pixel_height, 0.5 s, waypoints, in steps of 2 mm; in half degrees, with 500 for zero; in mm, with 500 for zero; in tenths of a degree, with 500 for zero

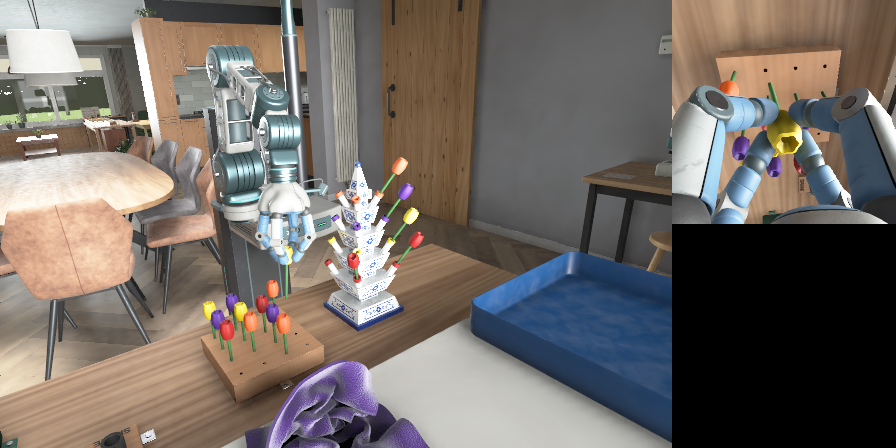R -124 348 826, -2 99 -13, -22 -13 -97, 20, tips 0 -20 156, 19 0 156, 0 19 157, -21 0 156. Base. Camera 1306, -2 32 95, 100 5 0

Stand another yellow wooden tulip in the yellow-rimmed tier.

R340214524550549503485t500516492i475500485m500475485r525500486 B500500500
